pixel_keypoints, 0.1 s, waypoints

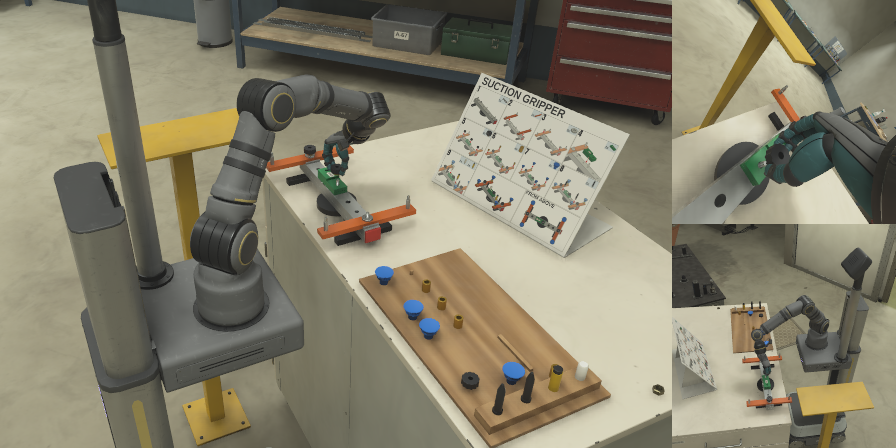R 2 -134 1713, 0 82 57, -65 -44 63, 24, tips 13 20 105, 21 56 106, 5 57 106. Base. Camera 1885, 1 -82 -57

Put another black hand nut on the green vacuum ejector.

R501355505504425507497418502t501515496i499491498m500491496 B501500500
